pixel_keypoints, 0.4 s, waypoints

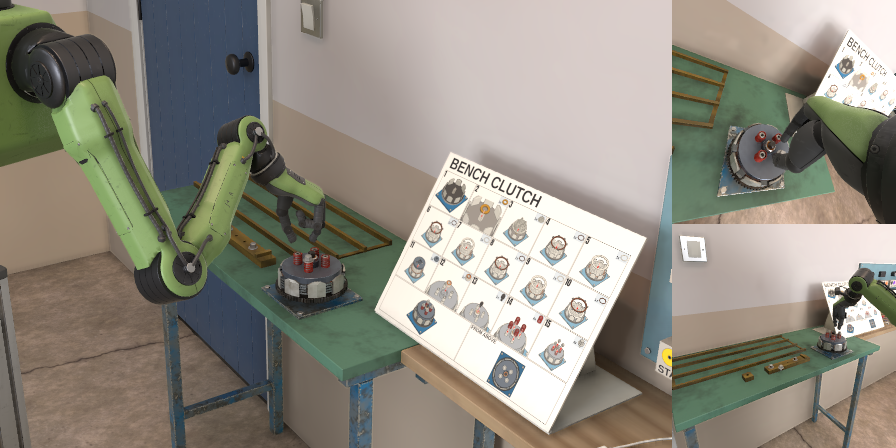R -61 21 1763, -1 92 40, 99 -4 11, 11, tips 15 28 124, 15 66 125, 6 43 74, -10 40 66. Base. Camera 844, 1 -92 -40

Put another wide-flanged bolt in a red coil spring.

R441398545436489541447484546t500500500i500500500m500501500r500500499 B500500500
